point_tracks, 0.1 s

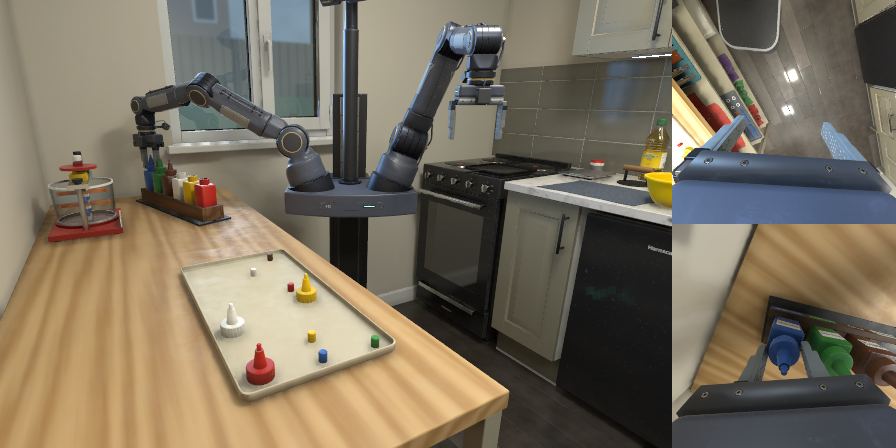R -717 -227 1592, 0 96 30, 91 12 -39, 48. L 360 -232 1060, 0 96 30, 100 0 0, 110. Base. Camera 395, 0 -96 -29
0: (146.5, 133.2, 1.556)
1: (144.2, 164.1, 1.605)
2: (157.0, 165.3, 1.579)
10: (478.7, 84.6, 1.024)
11: (499.1, 133.5, 1.060)
12: (448.8, 133.5, 1.060)
base: (0.000, 0.000, 0.000)

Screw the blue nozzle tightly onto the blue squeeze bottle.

0: (146.3, 133.2, 1.556)
1: (141.4, 164.8, 1.588)
2: (159.5, 164.6, 1.594)
10: (478.8, 84.6, 1.024)
11: (499.2, 133.5, 1.059)
12: (448.8, 133.5, 1.060)
